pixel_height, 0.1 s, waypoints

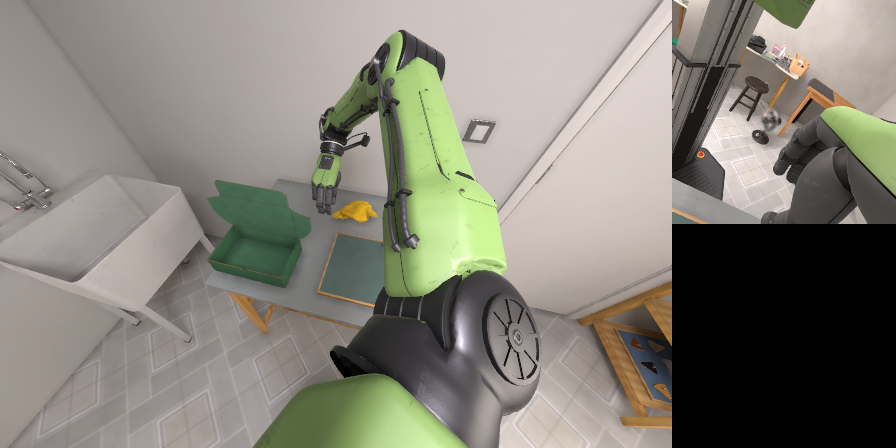R -19 446 462, -1 98 -18, -33 -18 -93, 36, tips 16 21 124, 24 72 125, 7 73 125, -10 40 66. Base. Head -49 49. Camera 802, 0 75 66, 100 0 0

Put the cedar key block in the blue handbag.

R331205351501500499507t499494500i500506500m500505501r500501499 B500500500 E501500
